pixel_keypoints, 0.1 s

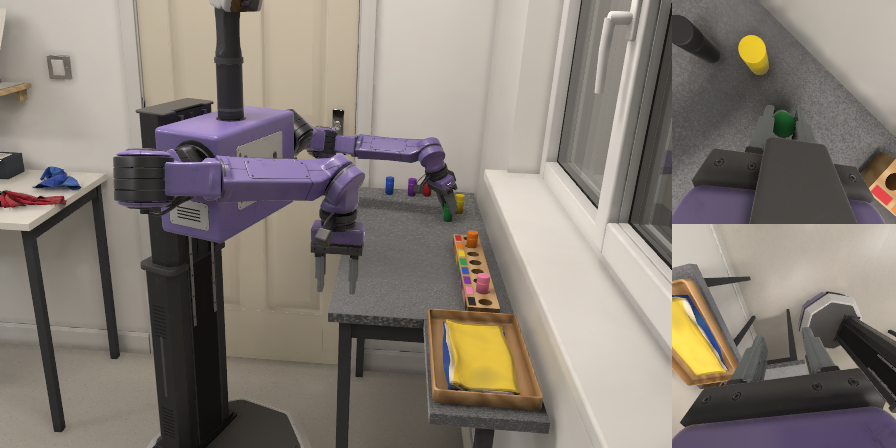R 1 116 1220, -2 93 36, -99 -6 9, 50. L 363 -54 2040, 38 78 50, 44 33 -84, 29. Base. Camera 1515, 2 -93 -36

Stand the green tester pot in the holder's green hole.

L601424498615473500608467496 B500500500
